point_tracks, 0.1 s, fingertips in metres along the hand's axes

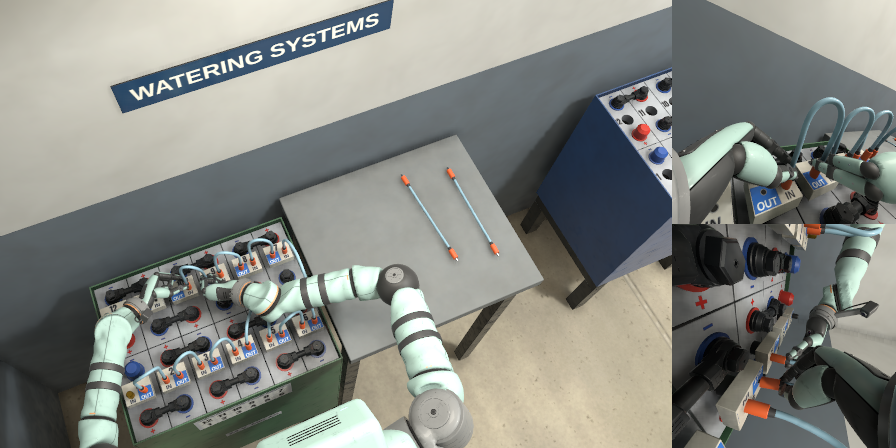R -298 128 1570, -34 -43 83, -94 22 -27, 0, tips 8 45 100, 12 59 107, 6 39 52. L -363 143 1557, 83 -1 56, 28 87 -41, 0, tips 11 -34 105, 14 -49 106, 5 -38 52. Base. Camera 2394, 2 -44 -90
0: (220.7, 302.8, 1.470)
1: (215.1, 275.1, 1.572)
2: (206.9, 277.1, 1.567)
3 thumb: (0.008, 0.045, 0.100)
4 index: (0.012, 0.059, 0.107)
5 middle: (0.006, 0.039, 0.052)
10: (132.3, 286.2, 1.490)
11: (183.5, 287.0, 1.553)
12: (181.9, 279.4, 1.561)
13 thumb: (0.011, -0.034, 0.105)
14 index: (0.014, -0.049, 0.106)
15 middle: (0.005, -0.038, 0.052)
base: (0.000, 0.000, 0.000)

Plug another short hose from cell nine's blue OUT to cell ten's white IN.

0: (223.3, 301.5, 1.485)
1: (217.5, 274.3, 1.588)
2: (209.4, 276.4, 1.583)
3 thumb: (0.019, 0.076, 0.074)
4 index: (0.025, 0.005, 0.070)
5 middle: (0.006, 0.038, 0.052)
10: (133.2, 286.1, 1.496)
11: (184.1, 287.2, 1.559)
12: (182.5, 279.6, 1.568)
13 thumb: (0.020, -0.078, 0.071)
14 index: (0.025, -0.002, 0.069)
